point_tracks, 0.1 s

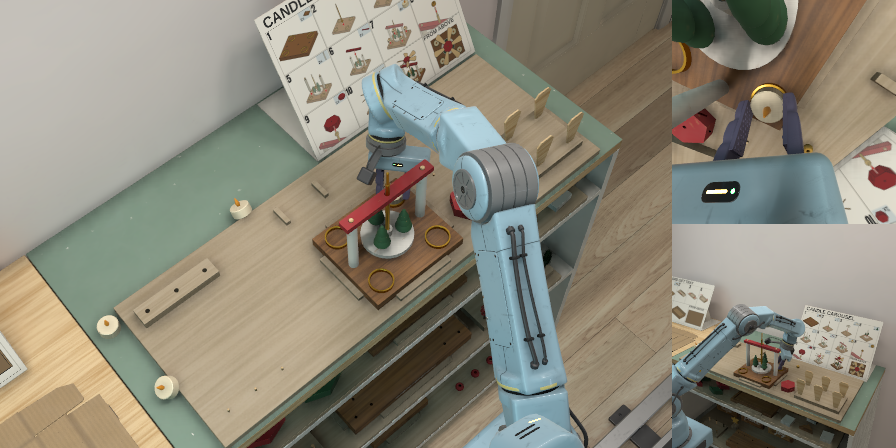R 84 -63 1633, -2 79 61, -98 -12 13, 36. Base. Camera 1400, -5 -54 -84
0: (385.7, 130.7, 1.560)
1: (397.6, 189.8, 1.630)
2: (366.7, 186.1, 1.637)
base: (0.000, 0.000, 0.000)

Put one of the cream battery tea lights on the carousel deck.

0: (385.5, 131.4, 1.561)
1: (387.5, 189.2, 1.633)
2: (376.5, 187.9, 1.636)
